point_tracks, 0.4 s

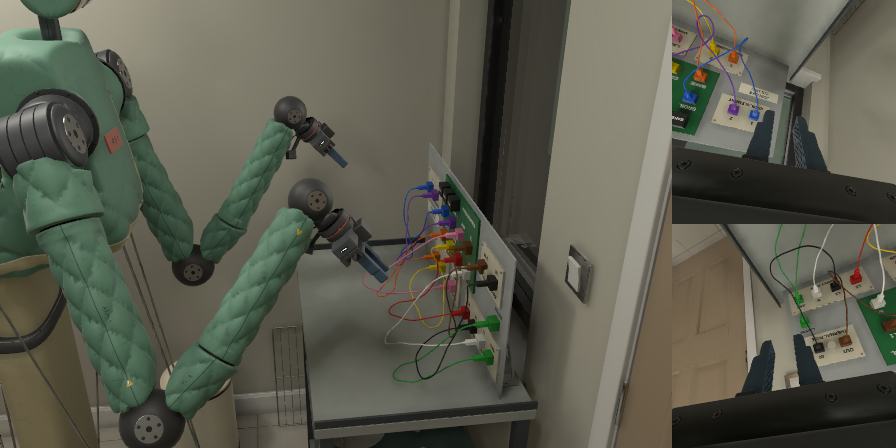R 92 97 1328, 68 68 28, 8 -44 89, 23. L 14 -177 1851, 65 57 51, -31 -41 86, 24. Base. Camera 983, -2 -90 -44
0: (340.3, 230.5, 1.294)
1: (380.2, 276.4, 1.309)
2: (380.5, 265.5, 1.348)
10: (311.5, 132.9, 1.790)
11: (337.6, 157.5, 1.870)
12: (342.5, 162.5, 1.833)
base: (0.000, 0.000, 0.000)

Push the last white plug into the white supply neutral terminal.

0: (333.8, 223.4, 1.280)
1: (374.2, 270.2, 1.292)
2: (375.3, 259.3, 1.331)
10: (311.6, 132.9, 1.791)
11: (337.7, 157.6, 1.870)
12: (342.7, 162.6, 1.833)
